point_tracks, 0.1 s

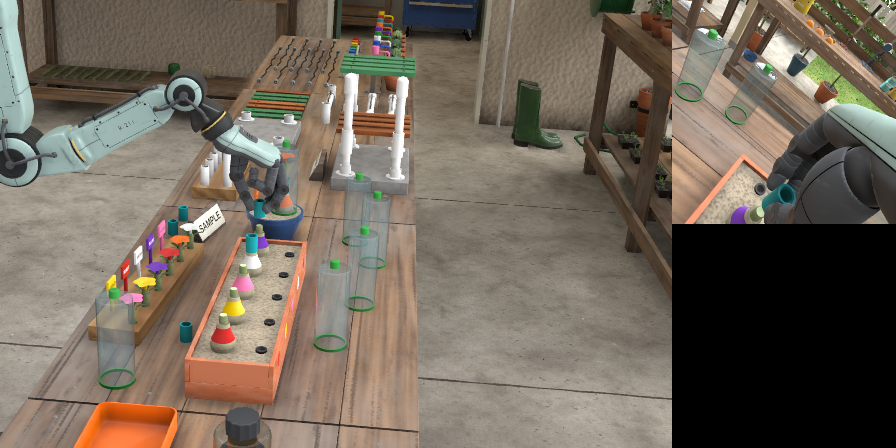R -149 -41 1825, 1 93 37, 100 -2 2, 11, tips 19 39 148, 31 69 150, 8 71 149, -14 51 67. Base. Camera 817, 5 -93 -37
0: (255.8, 142.5, 1.780)
1: (250.5, 201.8, 1.825)
2: (266.6, 201.5, 1.825)
3: (0.019, 0.039, 0.148)
4: (0.031, 0.069, 0.150)
5: (0.008, 0.071, 0.149)
6: (-0.014, 0.051, 0.067)
base: (0.000, 0.000, 0.000)

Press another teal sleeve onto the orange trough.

0: (254.4, 147.8, 1.786)
1: (252.6, 206.9, 1.830)
2: (263.2, 206.6, 1.830)
3: (0.022, 0.058, 0.141)
4: (0.028, 0.058, 0.146)
5: (0.007, 0.061, 0.145)
6: (-0.014, 0.050, 0.068)
